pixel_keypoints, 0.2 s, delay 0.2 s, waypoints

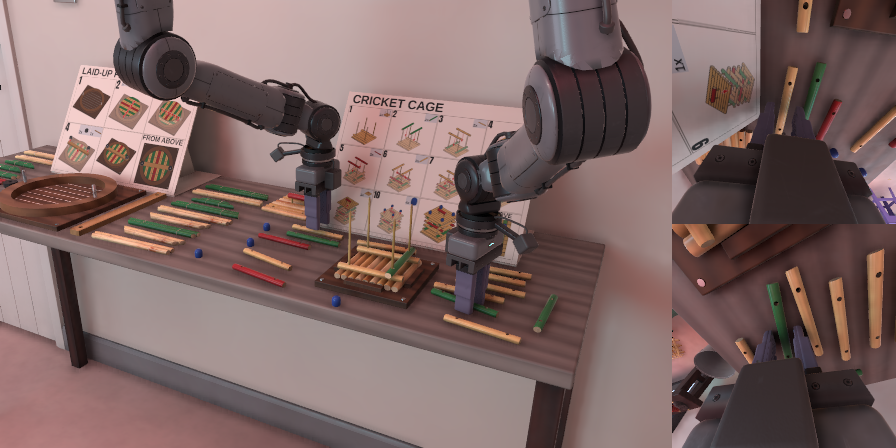R 218 124 1002, -1 93 37, 65 -28 71, 28. L -37 -7 1269, -1 92 38, -50 32 -80, 28. Base. Camera 501, 1 -93 -38

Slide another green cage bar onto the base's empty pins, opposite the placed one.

R639511500629616511635608491 L481411500 B500500500
